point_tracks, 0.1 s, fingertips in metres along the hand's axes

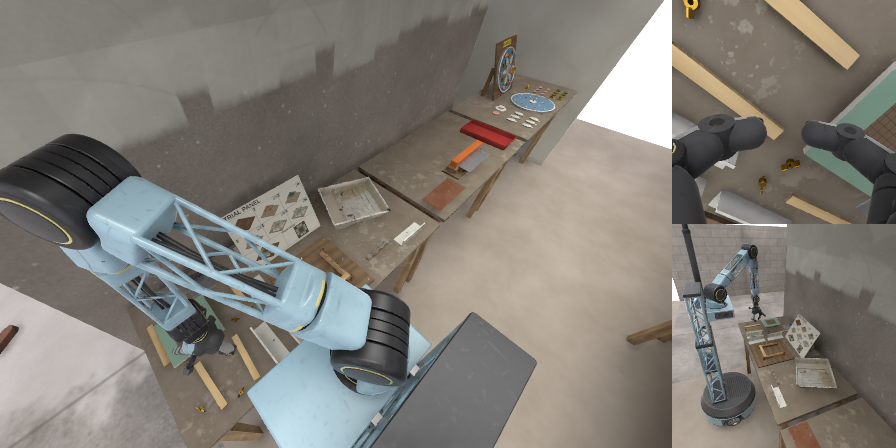R -417 437 894, -6 65 76, -98 -17 6, 27, tips 0 -26 158, 30 124 158, 0 24 161, -30 123 158. Base. Head -43 50. Camera 1082, 0 -64 -77
0: (203.5, 338.3, 0.803)
1: (221.2, 350.4, 0.892)
2: (208.3, 347.6, 0.896)
3 thumb: (0.000, -0.026, 0.158)
4 index: (0.030, 0.124, 0.158)
5 middle: (0.000, 0.024, 0.161)
6 ring: (-0.030, 0.123, 0.158)
base: (0.000, 0.000, 0.000)
head: (-0.748, 0.872)

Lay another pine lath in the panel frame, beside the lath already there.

0: (199.1, 348.7, 0.796)
1: (218.0, 357.6, 0.890)
2: (203.3, 360.2, 0.882)
4 index: (0.030, 0.125, 0.157)
5 middle: (0.000, 0.024, 0.160)
6 ring: (-0.030, 0.126, 0.156)
base: (0.000, 0.000, -0.001)
